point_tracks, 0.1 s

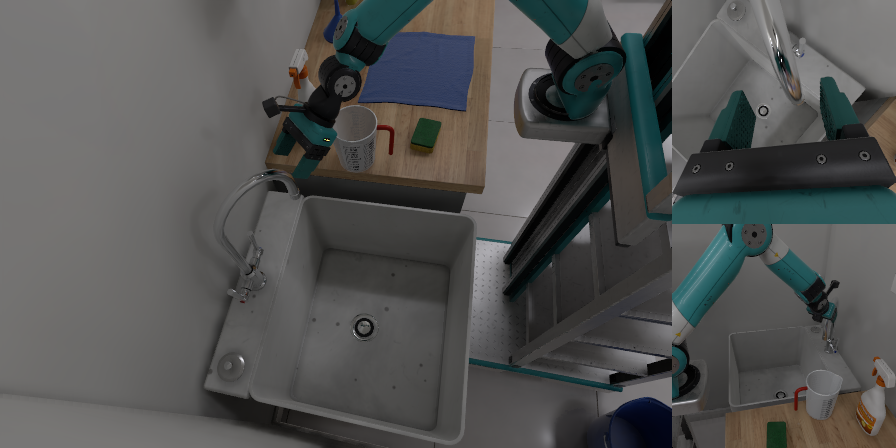R -89 -129 829, -51 73 46, -57 -69 46, 66. Camera 1300, -11 -46 -88
0: (320.3, 109.4, 0.774)
1: (302.5, 173.0, 0.810)
2: (280.6, 147.1, 0.849)

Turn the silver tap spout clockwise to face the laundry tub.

0: (312.2, 123.0, 0.793)
1: (294.5, 184.1, 0.831)
2: (271.8, 157.4, 0.864)
